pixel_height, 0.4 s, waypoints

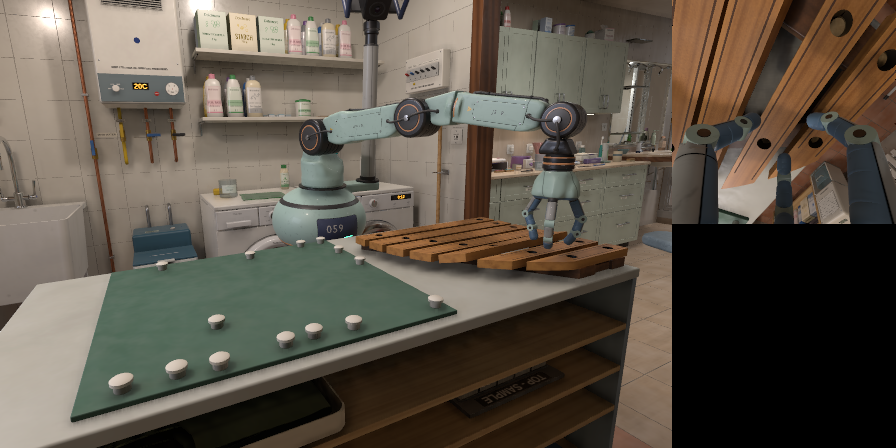R 467 226 822, -2 100 1, 44 1 -90, 60, tips 0 -38 147, 33 19 147, -32 19 147. Base. Camera 294, -1 21 98, 100 3 0

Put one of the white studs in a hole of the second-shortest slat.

R534232089500500500465t500519496i479488494m521488494 B500500500
